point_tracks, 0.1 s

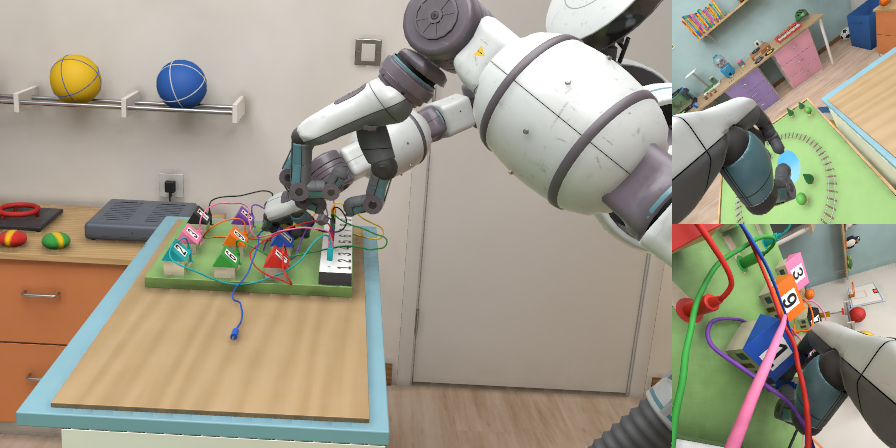R -110 28 2112, 9 59 80, -98 -10 18, 0, tips 23 44 133, 27 70 136, 9 55 80. L -2 -9 1027, -5 96 29, 99 7 -7, 7, tips 24 -38 133, 26 -78 135, 8 -54 93. Base. Camera 688, 5 -96 -28
0: (282.1, 204.2, 2.016)
1: (293.0, 235.1, 2.110)
2: (284.9, 234.3, 2.114)
3: (0.023, 0.044, 0.133)
4: (0.027, 0.070, 0.136)
5: (0.009, 0.055, 0.080)
10: (338.6, 112.5, 0.993)
11: (345.1, 215.7, 1.026)
12: (321.8, 214.0, 1.028)
13: (0.024, -0.038, 0.133)
14: (0.026, -0.078, 0.135)
15: (0.008, -0.054, 0.093)
base: (0.000, 0.000, 0.000)

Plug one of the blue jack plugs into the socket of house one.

0: (282.1, 204.9, 2.010)
1: (293.1, 235.9, 2.104)
2: (285.0, 235.0, 2.108)
3: (0.025, 0.051, 0.130)
4: (0.029, 0.063, 0.132)
5: (0.009, 0.056, 0.079)
10: (338.5, 112.5, 0.993)
11: (345.2, 215.7, 1.026)
12: (321.7, 214.0, 1.028)
13: (0.024, -0.039, 0.133)
15: (0.009, -0.054, 0.092)
